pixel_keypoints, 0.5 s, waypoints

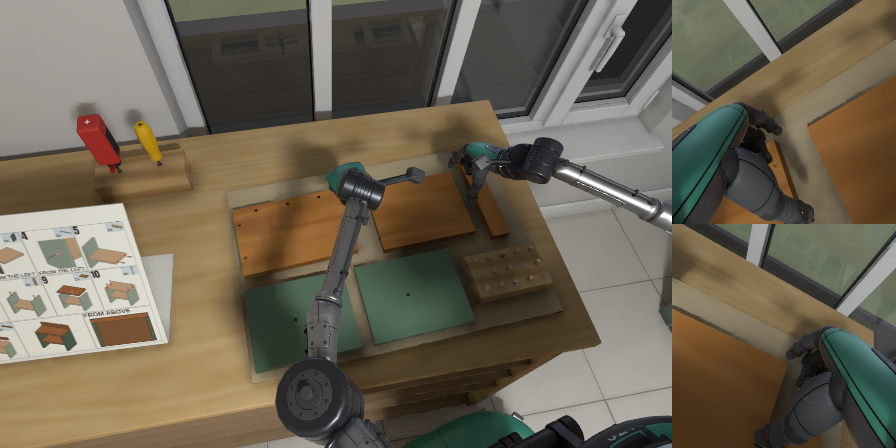R 268 -92 996, -25 54 80, -22 -84 49, 60, tips 15 -4 124, 15 98 125, 6 44 74, -10 40 66, -22 40 59. L 46 -52 967, 8 48 87, 24 84 -49, 59, tips 15 4 124, 15 -98 125, 7 -44 74, -10 -41 66, -21 -39 60. Base. Camera 880, 1 -50 -87

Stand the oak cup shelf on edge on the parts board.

R664392490639468492627427490t500500500i500500500m500500500r499500500l500500500 L531424490537495492527453490t500500500i500500500m500500500r500500500l501500499 B500500500
